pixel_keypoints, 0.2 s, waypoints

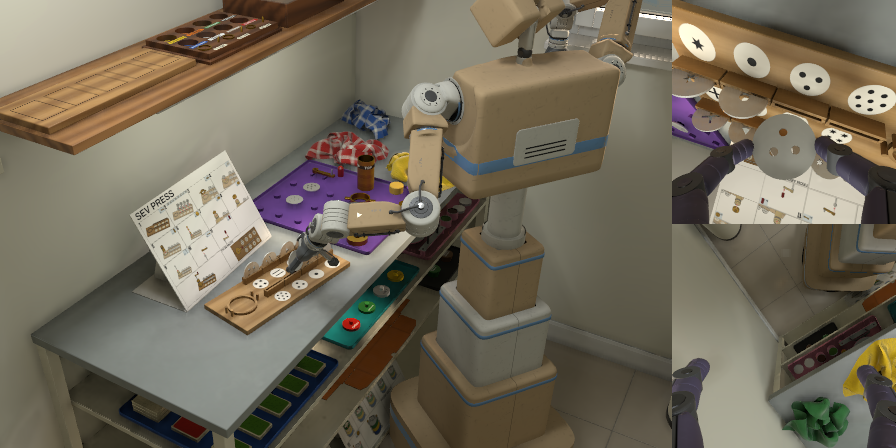R 706 -441 2502, 1 85 53, -92 21 -33, 126, tips 0 -74 146, 0 74 147. L -109 97 2086, -36 36 86, -49 71 -50, 51, tips 0 34 146, 0 -33 147. Base. Camera 1285, 0 -85 -53

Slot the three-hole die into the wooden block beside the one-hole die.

R718246500 L472532503452565504464545501t500490498i500513497 B500500500
